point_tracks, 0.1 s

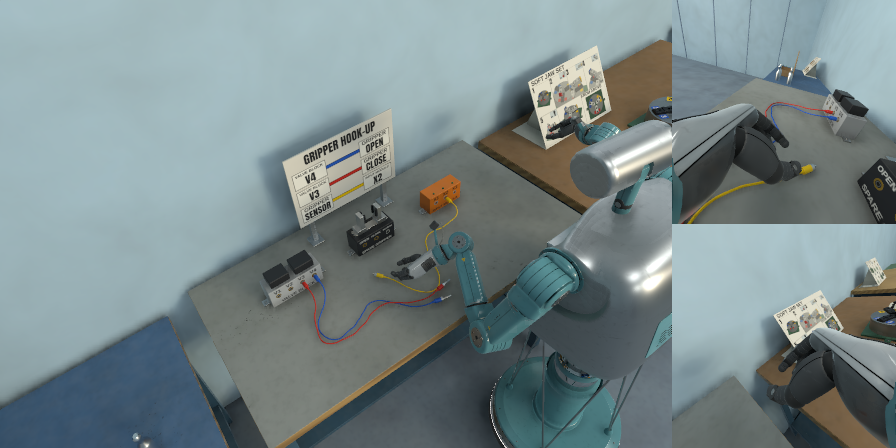R 756 -320 1656, -61 15 78, 52 -66 53, 15, tips 15 26 124, 15 68 126, 6 43 74. L 199 143 1532, -60 13 79, 54 -66 53, 15, tips 15 -26 124, 15 -68 125, 6 -43 74. Base. Camera 1301, -14 -68 -72
0: (585.5, 121.1, 1.563)
1: (549.1, 134.6, 1.647)
2: (551.8, 129.1, 1.666)
3: (0.015, 0.026, 0.124)
4: (0.015, 0.068, 0.126)
5: (0.006, 0.043, 0.074)
10: (424.1, 264.8, 1.438)
11: (398.8, 263.4, 1.541)
12: (393.8, 271.0, 1.523)
13: (0.015, -0.026, 0.124)
14: (0.015, -0.068, 0.125)
15: (0.006, -0.043, 0.074)
base: (0.000, 0.000, 0.000)

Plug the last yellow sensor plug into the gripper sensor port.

0: (585.4, 121.2, 1.563)
1: (549.0, 134.7, 1.647)
2: (551.8, 129.2, 1.666)
4: (0.015, 0.068, 0.125)
5: (0.006, 0.044, 0.074)
10: (426.9, 266.3, 1.455)
11: (399.9, 266.8, 1.553)
12: (395.9, 274.9, 1.533)
13: (0.016, -0.026, 0.124)
15: (0.007, -0.043, 0.074)
